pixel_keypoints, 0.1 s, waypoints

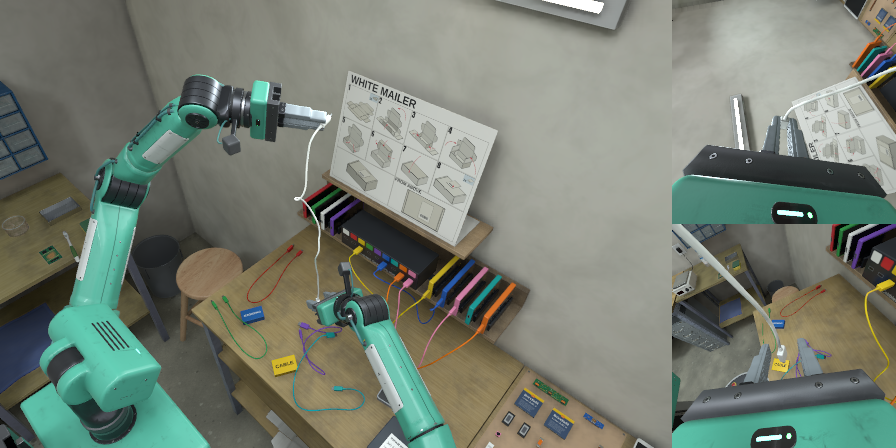R -41 189 1144, -51 1 86, 81 -32 48, 40. L -30 -186 840, 98 12 13, -17 40 90, 11. Base. Camera 1256, -1 -72 -69

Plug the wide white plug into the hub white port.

R508624499480616507486611490 L417330500482350494484340506 B500500500
